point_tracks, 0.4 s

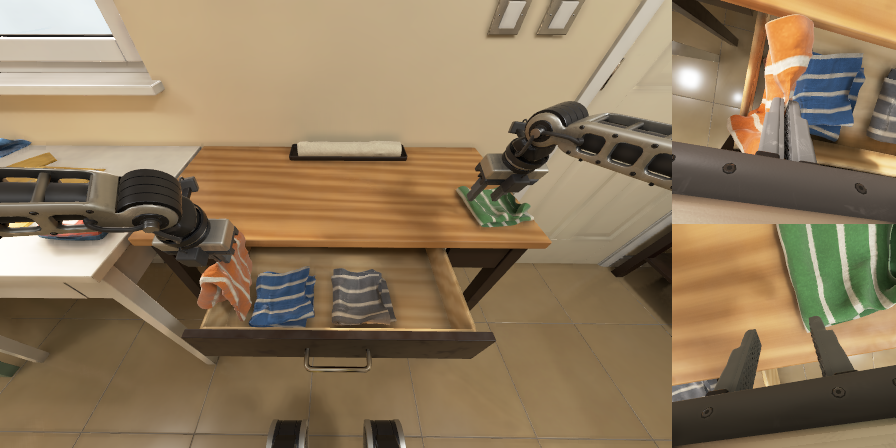R 360 -70 576, 0 45 90, 100 0 0, 48. L -229 66 480, 0 46 89, 100 0 0, 3. Base. Head 0 46. Camera 1258, 0 -70 -72
0: (516.9, 160.9, 0.468)
1: (468.9, 194.4, 0.576)
2: (496.9, 194.4, 0.576)
10: (189.5, 230.2, 0.373)
11: (227.5, 255.8, 0.480)
12: (216.3, 255.8, 0.480)
base: (0.000, 0.000, 0.000)
head: (0.000, 0.798)

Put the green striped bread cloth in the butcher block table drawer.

0: (515.1, 155.0, 0.507)
1: (470.5, 187.2, 0.615)
2: (496.8, 187.2, 0.615)
10: (194.4, 236.9, 0.384)
11: (230.4, 260.5, 0.491)
12: (219.5, 260.5, 0.491)
